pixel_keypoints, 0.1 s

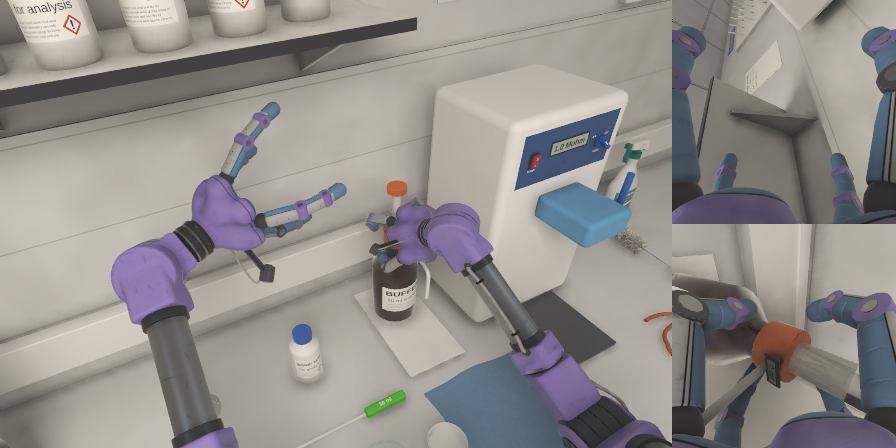R 136 29 1039, -30 6 95, 44 -88 19, 90, tips 0 -52 179, 48 -2 177, -1 57 179, -57 8 179. L -79 -91 723, 67 -59 45, 18 71 68, 195, tips 0 109 179, 110 0 179, 0 -110 179, -110 0 179. Camera 903, -6 -80 -59

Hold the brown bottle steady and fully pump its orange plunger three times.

R579516494545554493567484496t500492500i511501501m501506500r495492500 L397480500t500500500i500500500m500500500r500500500
